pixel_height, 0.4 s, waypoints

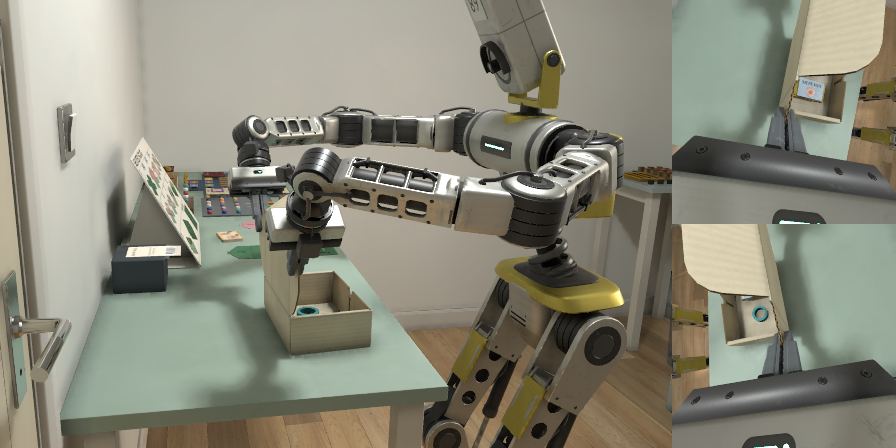R -141 328 1270, 17 82 -55, -95 0 -30, 2. L -58 328 1006, -17 82 55, 95 0 30, 2. Base. Camera 497, 1 25 97, 100 -3 0

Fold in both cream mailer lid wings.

R267224168499535503498 L302265169499466503498 B500500500
